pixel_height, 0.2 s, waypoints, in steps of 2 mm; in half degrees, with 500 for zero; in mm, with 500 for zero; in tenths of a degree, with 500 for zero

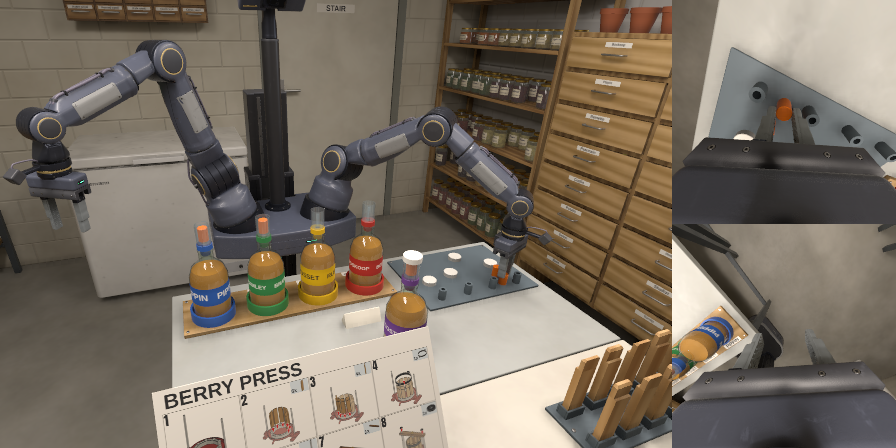R -594 415 836, 0 100 0, -99 0 16, 60. L 518 657 1048, 0 100 0, -75 0 -67, 23. Base. Camera 1447, 1 43 90, 100 -2 0

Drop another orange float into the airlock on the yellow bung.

R070224516 L503266403500501500497 B500500500
